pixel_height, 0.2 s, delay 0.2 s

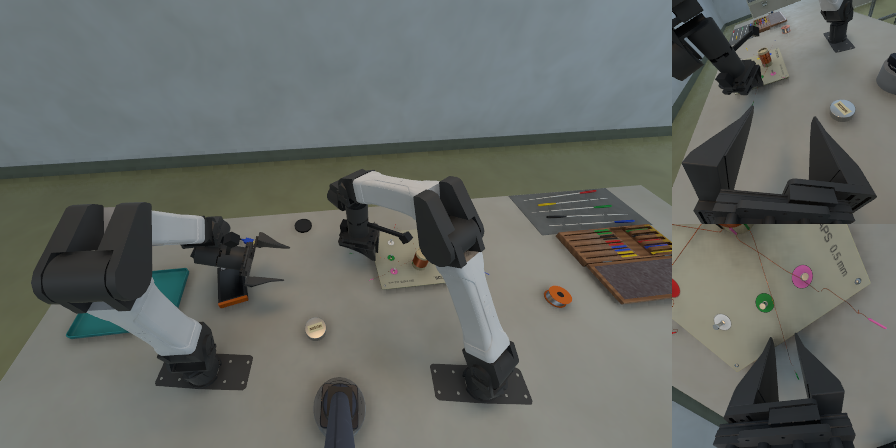R 114 621 454, 12 99 -4, -33 0 -94, 28. L -128 516 351, 94 33 2, -12 42 -90, 75. Camera 645, 0 73 68, 100 0 0

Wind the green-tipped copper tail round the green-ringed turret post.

R374252023503500500485 L281262129500500500500
